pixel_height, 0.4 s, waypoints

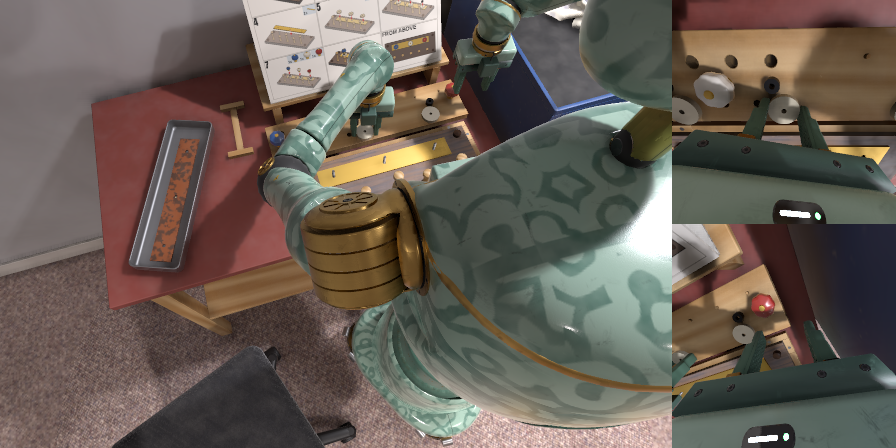R 286 774 659, 0 100 1, 99 0 12, 54. L 46 834 585, -1 100 -1, 100 1 5, 40. Base. Camera 865, -2 92 38, 100 3 0

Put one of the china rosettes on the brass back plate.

R470085091 L364128036500500500460 B500500500
